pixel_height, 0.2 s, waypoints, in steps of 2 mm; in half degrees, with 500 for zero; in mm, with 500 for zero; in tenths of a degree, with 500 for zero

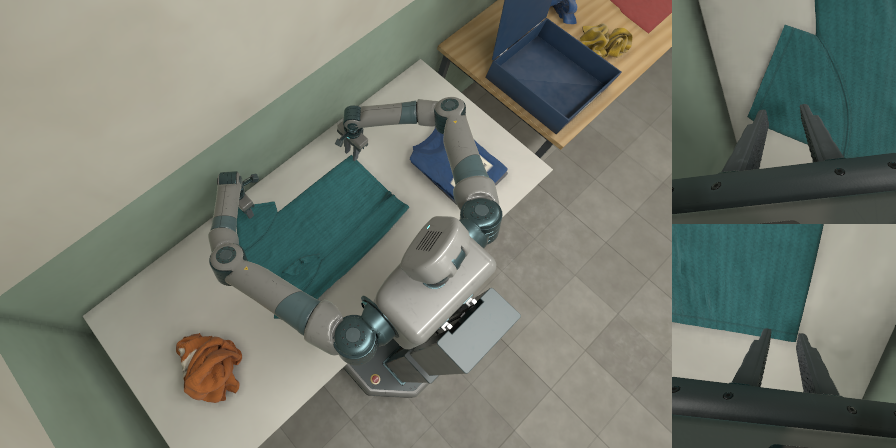R 56 1556 888, 0 100 0, -68 0 73, 36. L -368 1555 632, 1 100 0, 68 0 -73, 46. Base. Camera 2425, -1 94 35, 100 1 0

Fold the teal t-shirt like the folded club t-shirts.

R352157415500501500500 L248211415500501501500 B500500500
